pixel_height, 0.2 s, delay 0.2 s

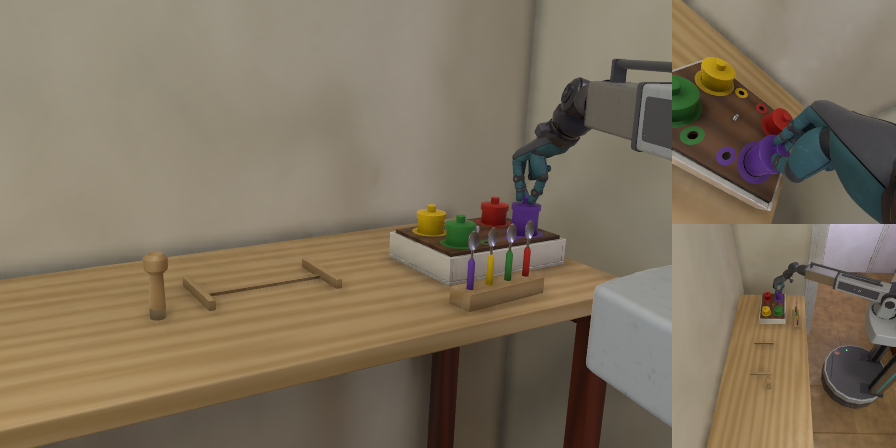R 387 328 1452, -1 100 1, -48 -1 88, 10, tips 15 33 122, 24 58 122, 6 59 123, -8 30 66, -17 31 59. Base. Camera 464, 0 26 97, 100 -2 0

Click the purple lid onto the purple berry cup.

R525204118500500500490t501507498i499496499m500497499r500500499l501500500
